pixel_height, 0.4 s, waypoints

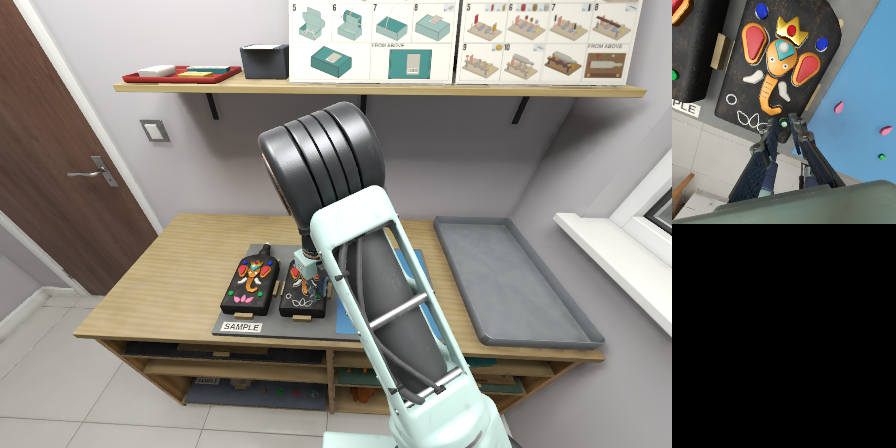R -55 641 445, -1 100 -1, 79 1 61, 21. Base. Camera 734, 0 64 77, 100 0 0

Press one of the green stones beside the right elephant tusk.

R317290100500500500498
